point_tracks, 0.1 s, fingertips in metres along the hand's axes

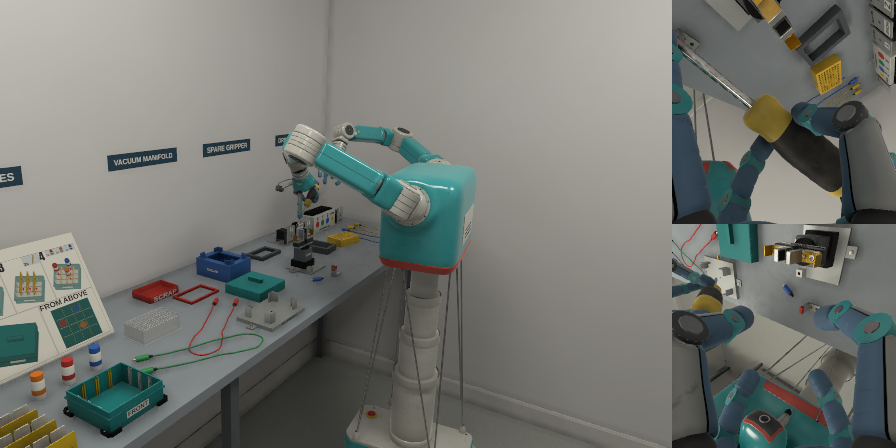R -28 -177 1974, -28 91 -32, 87 38 32, 60, tips 0 -37 123, 36 0 123, 0 37 123, -37 0 123. L -98 -88 1835, 18 66 73, -92 -14 36, 21, tips 0 16 122, 86 0 117, 0 -18 123, -83 0 119. Base. Camera 1549, 4 -96 -27
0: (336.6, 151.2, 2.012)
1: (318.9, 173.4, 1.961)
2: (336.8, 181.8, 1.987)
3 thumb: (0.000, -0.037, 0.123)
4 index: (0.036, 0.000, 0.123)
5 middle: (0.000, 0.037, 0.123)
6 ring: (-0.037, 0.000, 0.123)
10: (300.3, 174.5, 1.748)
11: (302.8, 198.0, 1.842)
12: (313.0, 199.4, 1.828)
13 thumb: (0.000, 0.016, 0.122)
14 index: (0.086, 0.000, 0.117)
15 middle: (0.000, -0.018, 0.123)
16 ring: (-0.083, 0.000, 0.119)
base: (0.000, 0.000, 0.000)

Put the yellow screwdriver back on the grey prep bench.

0: (339.5, 151.7, 2.025)
1: (323.1, 176.8, 1.993)
2: (341.4, 183.0, 2.018)
4 index: (0.037, 0.000, 0.123)
10: (296.8, 173.9, 1.711)
11: (299.6, 201.5, 1.791)
12: (306.2, 202.4, 1.782)
13 thumb: (0.000, -0.009, 0.106)
14 index: (0.082, 0.000, 0.119)
15 middle: (0.000, 0.018, 0.095)
16 ring: (-0.080, 0.000, 0.120)
